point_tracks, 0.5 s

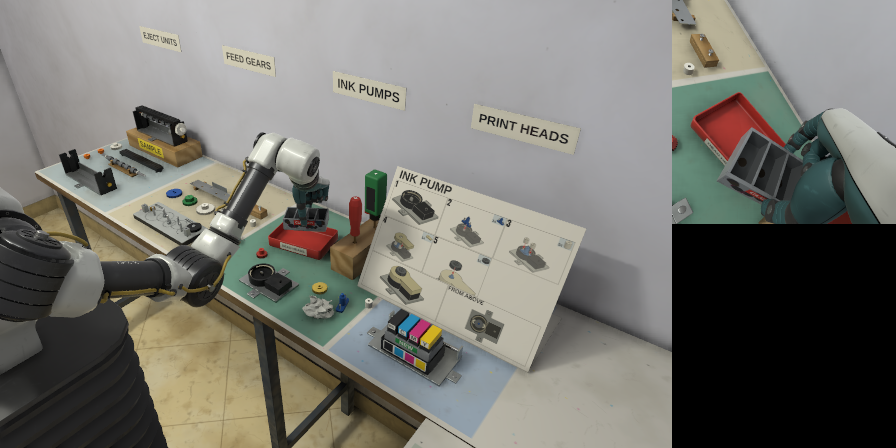R -72 -24 1221, 1 84 55, 15 -54 83, 32, tips 14 16 124, 14 80 125, 7 45 63, -10 43 56, -22 42 51. Base. Camera 803, -2 -83 -55
0: (302.9, 168.6, 1.155)
1: (302.9, 218.8, 1.199)
2: (307.1, 207.6, 1.242)
3: (0.014, 0.016, 0.124)
4: (0.014, 0.080, 0.125)
5: (0.007, 0.045, 0.063)
6: (-0.010, 0.043, 0.056)
7: (-0.022, 0.042, 0.051)
base: (0.000, 0.000, 0.000)

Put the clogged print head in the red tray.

0: (300.5, 172.3, 1.254)
1: (301.9, 216.9, 1.305)
2: (303.8, 209.5, 1.335)
3: (0.017, 0.059, 0.109)
4: (0.022, 0.033, 0.106)
7: (-0.021, 0.041, 0.052)
